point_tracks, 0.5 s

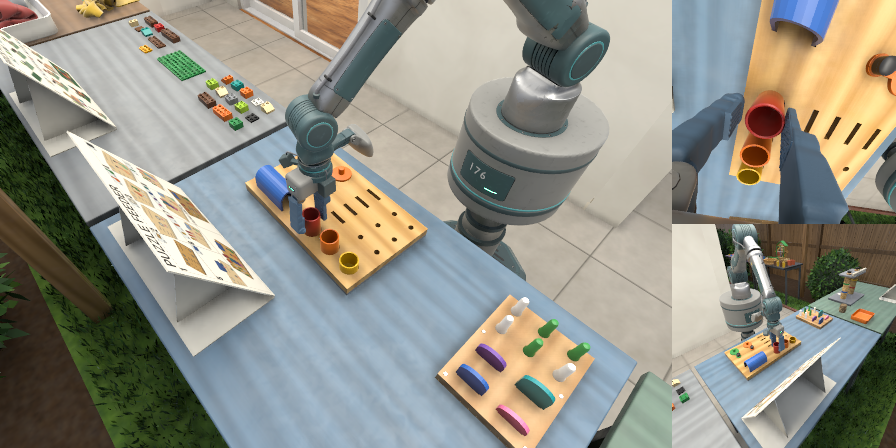R -38 -22 861, 2 62 78, 75 -53 40, 49. Base. Camera 729, 1 -63 -78
0: (314.8, 174.9, 0.767)
1: (306.1, 221.1, 0.847)
2: (329.7, 205.4, 0.875)
base: (0.000, 0.000, 0.000)

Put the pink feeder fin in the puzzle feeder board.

0: (315.6, 163.7, 0.742)
1: (306.6, 212.5, 0.822)
2: (330.8, 196.5, 0.850)
